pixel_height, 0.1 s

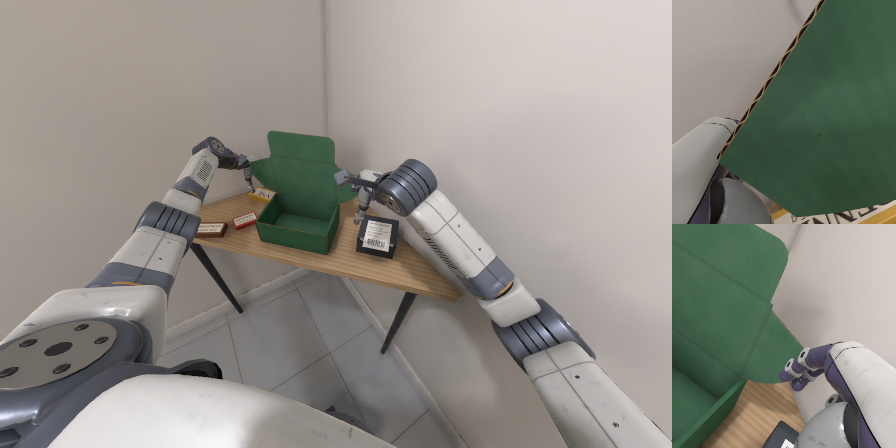R 55 371 445, -25 94 24, 4 -23 97, 84, tips 15 -3 124, 23 96 125, 7 96 125, -10 40 66, -22 39 59. L -294 500 733, 15 99 8, -40 14 -91, 84, tips 15 3 124, 23 -96 126, 6 -96 126, -10 -40 66, -21 -39 60. Base. Head 22 45. Camera 590, 0 71 71, 100 0 0

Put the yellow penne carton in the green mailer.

R356202219500500500499t500500500i500500500m500500500r500500500l500500500 L260181087500500500499t500497500i500502500m500502500r500500500l500500500 B500500500
